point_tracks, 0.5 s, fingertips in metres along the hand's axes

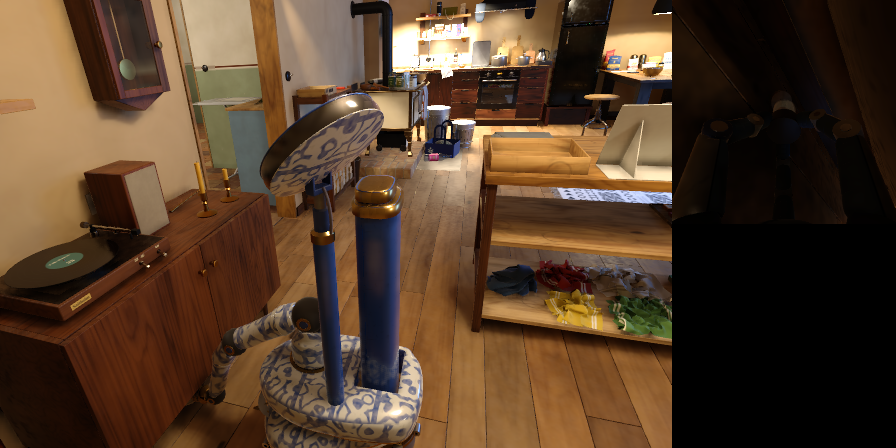R -706 713 1629, -91 14 38, 12 -80 59, 33, tips 0 -24 146, 20 12 145, -23 12 147. Base. Camera 1332, -6 -91 -42
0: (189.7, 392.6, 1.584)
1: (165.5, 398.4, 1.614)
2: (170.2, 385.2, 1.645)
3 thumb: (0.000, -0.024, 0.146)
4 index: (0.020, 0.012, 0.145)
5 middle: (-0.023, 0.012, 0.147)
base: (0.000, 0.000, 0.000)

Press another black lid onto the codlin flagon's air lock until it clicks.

0: (188.8, 392.1, 1.584)
1: (165.4, 396.3, 1.619)
2: (168.8, 386.9, 1.642)
3 thumb: (0.000, -0.008, 0.139)
4 index: (0.001, 0.001, 0.135)
5 middle: (-0.003, 0.002, 0.137)
